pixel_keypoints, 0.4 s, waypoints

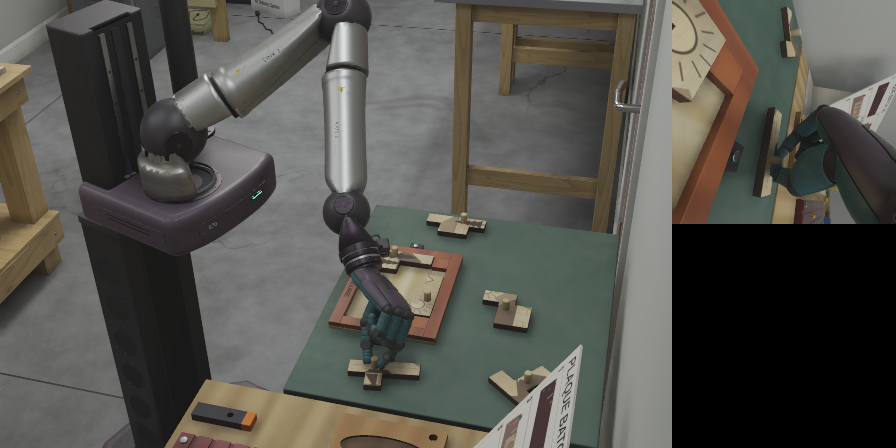R 63 207 1408, -27 96 -2, 83 22 -51, 1, tips 15 34 124, 16 57 125, 6 44 72, -10 40 64, -21 39 57. Base. Camera 982, -5 -83 -55

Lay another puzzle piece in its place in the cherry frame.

R559576494534685493543691495t501506498i501495498m500500496r500500497l500501497
